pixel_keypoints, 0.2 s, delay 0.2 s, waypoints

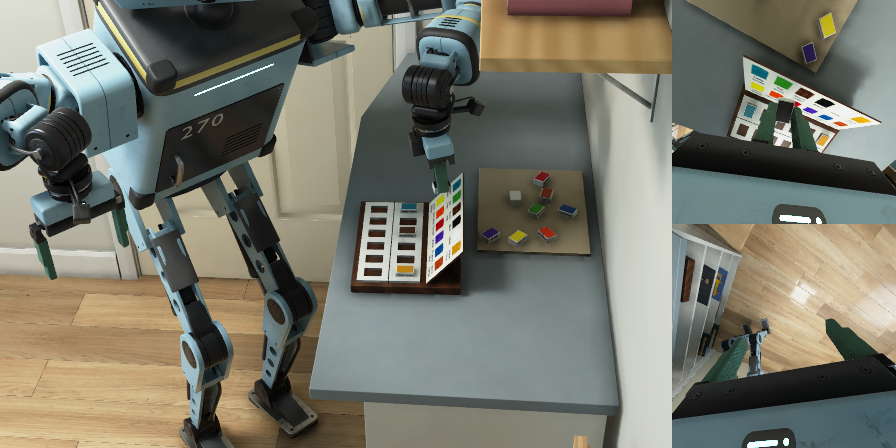R -379 45 1623, 5 79 61, -81 39 -44, 110. L 194 -79 1974, 17 76 62, 12 61 -78, 21. Base. Camera 1286, -5 -79 -61

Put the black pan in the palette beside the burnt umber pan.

R236448500 L567417501575504501574486499 B500500500
